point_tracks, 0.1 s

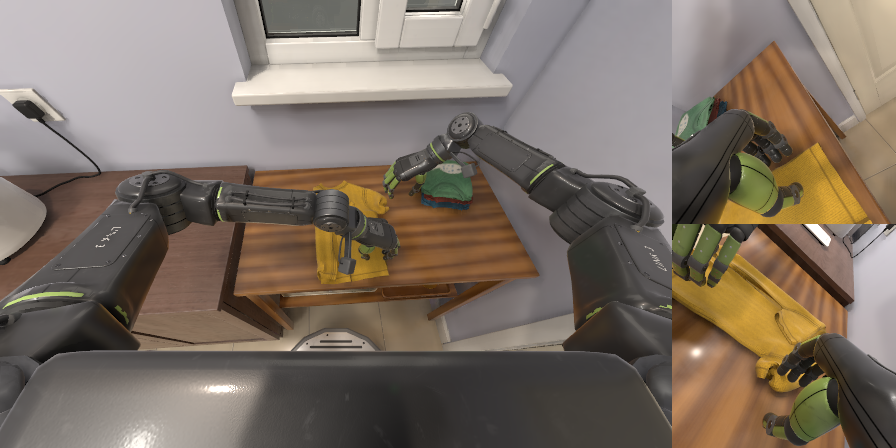R 195 -92 682, -2 54 84, -100 6 -6, 46, tips 15 17 125, 21 77 126, 4 77 125, -13 78 121, -28 80 110. L 104 81 589, 4 52 85, -100 9 -1, 32, tips 15 -23 125, 21 -70 125, 4 -70 125, -12 -71 122, -28 -73 109. Base. Head 0 57. Camera 597, 0 -54 -84
0: (412.9, 161.2, 0.581)
1: (411.4, 191.5, 0.684)
2: (389.8, 192.6, 0.680)
3: (0.015, 0.017, 0.125)
4: (0.021, 0.077, 0.126)
5: (0.004, 0.077, 0.125)
6: (-0.013, 0.078, 0.121)
7: (-0.028, 0.080, 0.110)
10: (382.0, 231.7, 0.487)
11: (365.5, 255.6, 0.588)
12: (385.6, 253.7, 0.589)
13: (0.015, -0.023, 0.125)
14: (0.021, -0.070, 0.125)
15: (0.004, -0.070, 0.125)
16: (-0.012, -0.071, 0.122)
17: (-0.028, -0.073, 0.109)
base: (0.000, 0.000, 0.000)
head: (0.001, 1.002)

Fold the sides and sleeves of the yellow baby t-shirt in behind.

0: (410.6, 160.1, 0.589)
1: (409.6, 190.1, 0.693)
2: (388.1, 191.2, 0.689)
3: (0.015, 0.016, 0.125)
4: (0.021, 0.076, 0.126)
6: (-0.013, 0.077, 0.121)
10: (391.4, 237.4, 0.489)
11: (373.5, 260.1, 0.591)
12: (393.5, 258.3, 0.591)
15: (0.004, -0.071, 0.125)
